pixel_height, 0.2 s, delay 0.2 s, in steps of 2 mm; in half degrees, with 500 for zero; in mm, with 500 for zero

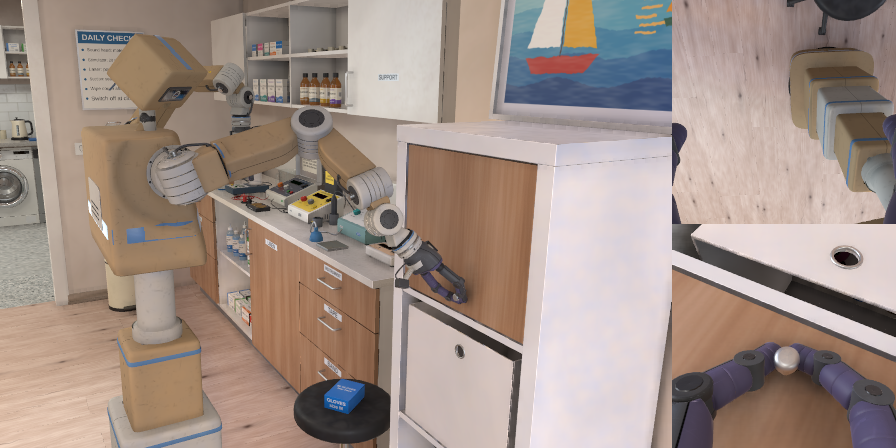R 262 451 1201, 70 72 1, -43 41 81, 0, tips 0 -8 145, 0 8 146. L -293 293 1884, 0 100 0, 48 0 -88, 126, tips 0 75 146, 0 -74 147. Camera 1578, 0 24 97, 100 0 0

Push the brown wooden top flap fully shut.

R456295565500500500552t500470501i500533500 L241172642500500500500
